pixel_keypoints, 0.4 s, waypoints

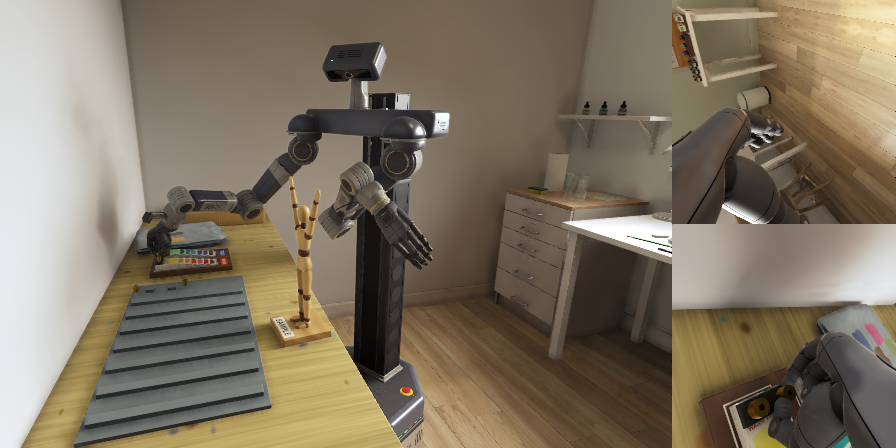R -589 111 1359, -2 96 27, -85 -16 50, 3, tips 17 34 106, 18 60 108, 6 45 63, -10 42 56, -22 42 51. L 200 67 1051, 69 55 47, -14 -54 83, 96, tips 15 12 123, 21 -106 124, 4 -106 125, -13 -107 122, -28 -104 102. Base. Camera 533, 1 -96 -27

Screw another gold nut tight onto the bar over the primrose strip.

R321497500329549501320547499t500497500i500503500m500500501r500499500l501499500 L547499500569518500583558500 B500500500
